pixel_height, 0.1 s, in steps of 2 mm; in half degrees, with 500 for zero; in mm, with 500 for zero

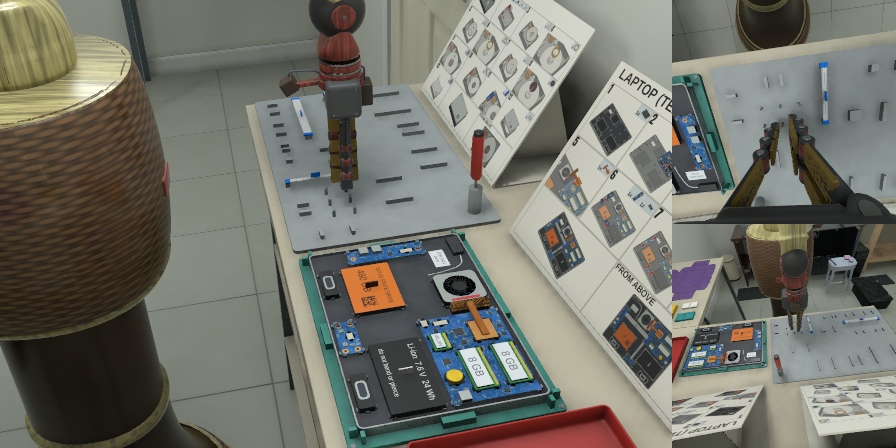R -13 630 1068, 0 100 0, -11 0 99, 15. Camera 1539, -3 56 83, 100 5 0

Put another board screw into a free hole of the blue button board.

R345175454
